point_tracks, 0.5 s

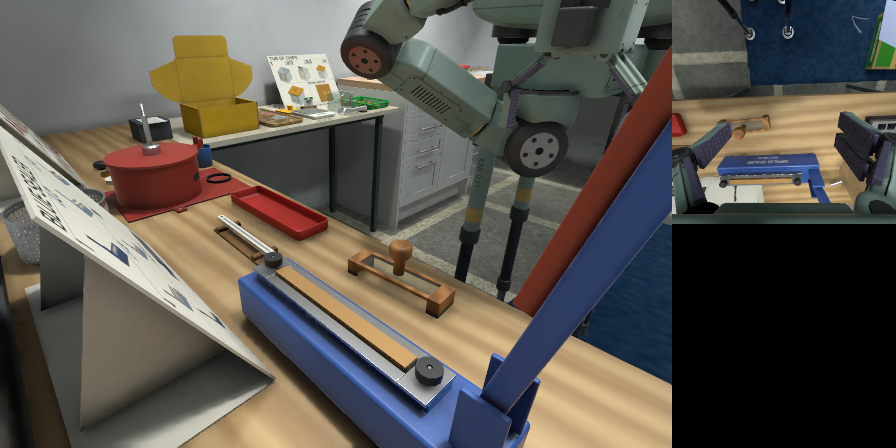R 273 -108 452, 0 89 46, 64 35 -68, 120. Base. Camera 1161, 0 -89 -46
0: (587.2, 24.2, 0.398)
1: (502.7, 125.6, 0.500)
2: (623.8, 147.0, 0.404)
base: (0.000, 0.000, 0.000)

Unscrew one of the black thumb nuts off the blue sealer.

0: (586.5, 24.1, 0.398)
1: (502.3, 125.5, 0.501)
2: (623.4, 146.7, 0.405)
base: (-0.003, 0.043, -0.001)
